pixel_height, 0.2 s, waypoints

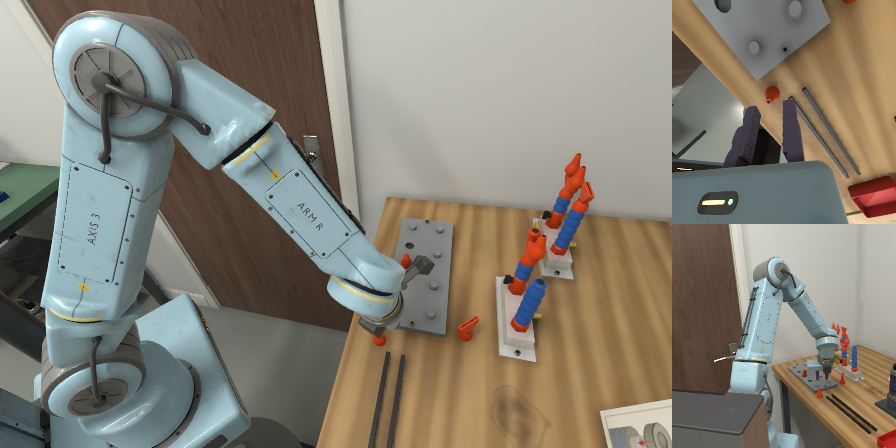R 33 538 310, 19 95 23, 76 0 -64, 28. Camera 633, -8 69 72, 99 12 0

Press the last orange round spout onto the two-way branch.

R385326081500497500500
